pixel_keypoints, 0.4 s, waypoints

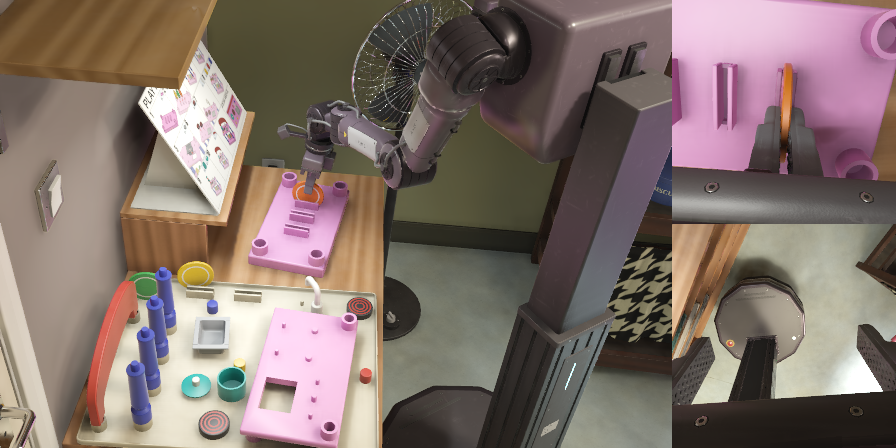R 350 -404 1762, -7 77 63, 85 -29 44, 110. L -66 -90 1914, -19 75 64, 20 -61 77, 5. Base. Camera 1995, 7 -77 -63

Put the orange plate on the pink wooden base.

R663157500631241500674225500 L481386500475438503470452497 B500500500
